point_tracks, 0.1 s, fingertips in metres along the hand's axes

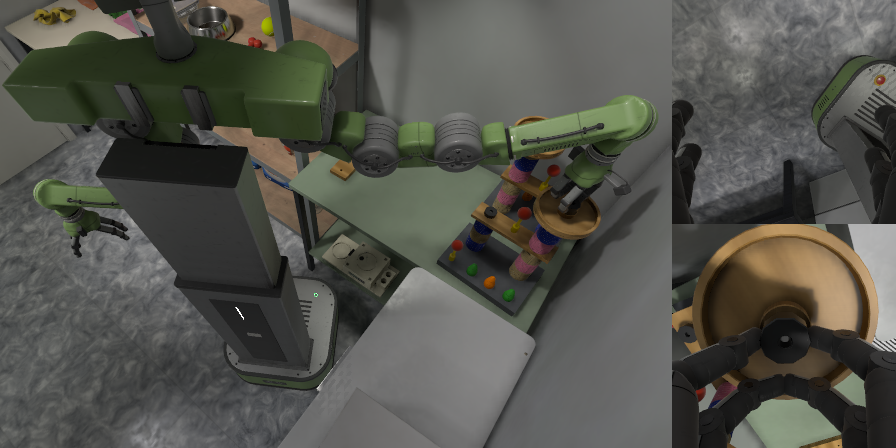R 554 -61 969, 3 54 84, -87 43 -25, 27, tips 18 -20 146, 18 23 146, -18 4 139, -18 -5 139. L -754 55 1301, 3 54 84, 91 -36 19, 126, tips 18 74 147, 18 -74 147, -18 -74 147, -18 74 147. Base. Camera 1942, -3 -54 -84
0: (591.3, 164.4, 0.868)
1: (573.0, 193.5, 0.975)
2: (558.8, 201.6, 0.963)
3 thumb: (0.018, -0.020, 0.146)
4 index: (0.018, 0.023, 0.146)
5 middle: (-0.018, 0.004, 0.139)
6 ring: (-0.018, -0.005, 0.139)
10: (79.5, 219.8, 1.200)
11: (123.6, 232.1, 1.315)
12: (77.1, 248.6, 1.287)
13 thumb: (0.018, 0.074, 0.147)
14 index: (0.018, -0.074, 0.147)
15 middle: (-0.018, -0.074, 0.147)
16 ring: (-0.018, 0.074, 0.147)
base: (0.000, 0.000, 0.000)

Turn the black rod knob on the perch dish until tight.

0: (595.1, 163.3, 0.868)
1: (576.2, 196.4, 0.969)
2: (562.8, 196.6, 0.970)
3 thumb: (0.018, 0.016, 0.126)
4 index: (0.018, -0.028, 0.113)
5 middle: (-0.018, -0.025, 0.119)
6 ring: (-0.018, 0.024, 0.120)
10: (79.5, 219.8, 1.200)
11: (123.6, 232.0, 1.315)
12: (77.0, 248.6, 1.287)
